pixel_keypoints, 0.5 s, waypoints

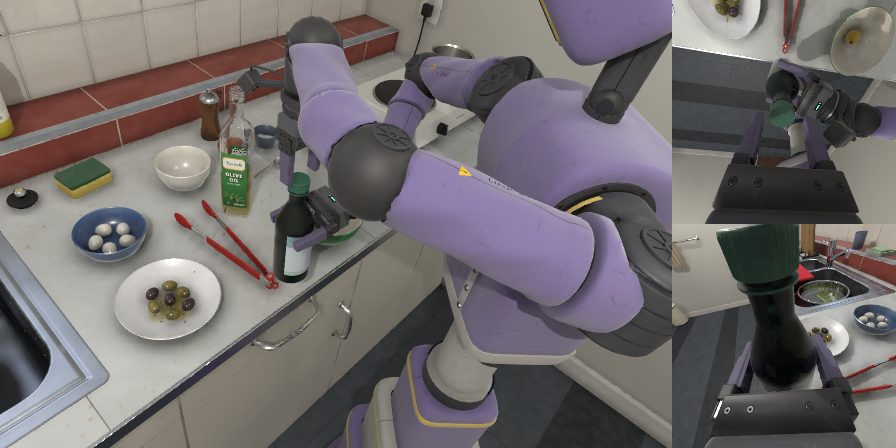R -73 8 732, -82 43 -37, -57 -62 54, 62. L -50 -79 662, -14 72 68, 66 -44 61, 44. Camera 706, 14 -72 -68

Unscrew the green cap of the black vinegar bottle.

R514458499464527503442485496 L470324526477421522447447523
